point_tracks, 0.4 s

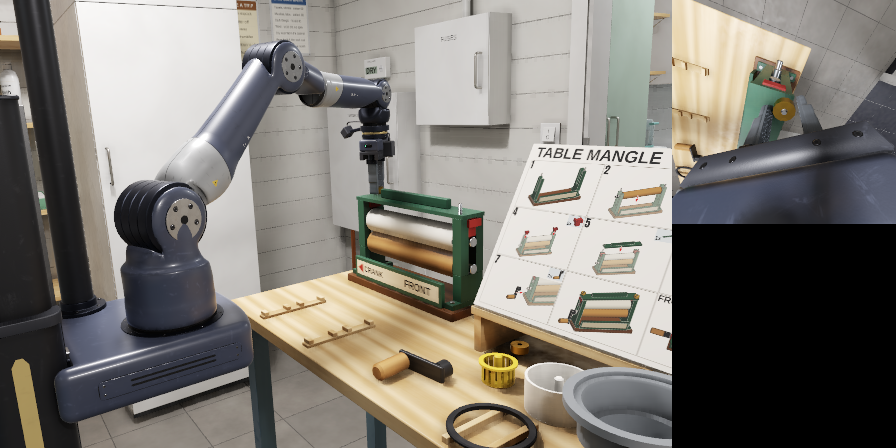R 101 -90 1362, 5 98 21, 36 -22 91, 38. Base. Camera 430, -5 -98 -21
0: (374.1, 137.4, 1.336)
1: (372.5, 188.4, 1.336)
2: (379.3, 184.7, 1.388)
base: (0.000, 0.000, 0.000)

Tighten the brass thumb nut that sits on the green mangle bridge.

0: (374.5, 137.4, 1.337)
1: (383.6, 187.6, 1.339)
2: (369.1, 185.4, 1.386)
